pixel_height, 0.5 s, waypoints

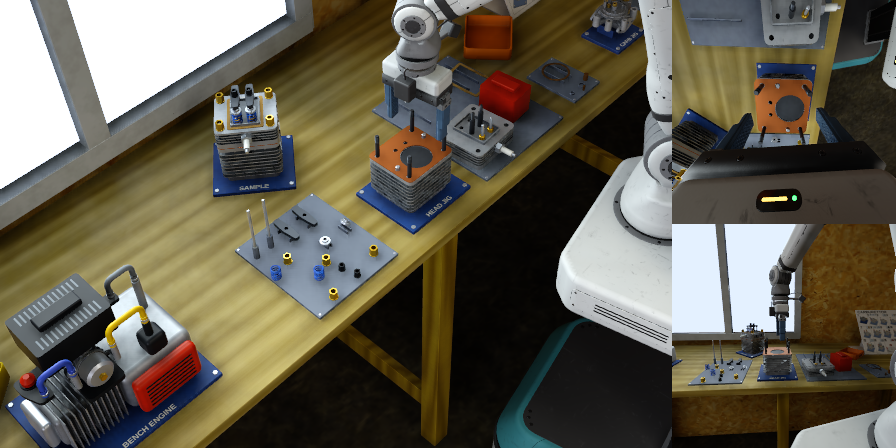R 74 1089 1220, 0 100 0, 78 0 -63, 91. Base. Camera 1247, -4 74 67, 100 6 0

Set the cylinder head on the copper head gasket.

R463091153500384500473 B500500500
